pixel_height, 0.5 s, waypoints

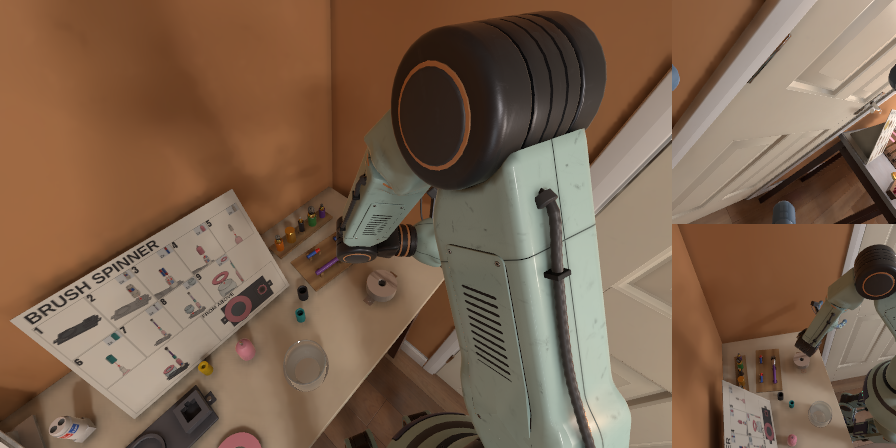R 286 447 327, 100 9 3, 5 -19 -98, 135, tips 0 -76 147, 66 38 147, -66 38 147. Base. Camera 728, 0 77 64, 100 0 0

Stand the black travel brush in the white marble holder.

R457236262527514525467t500514500i482490499m518490499 B500500500
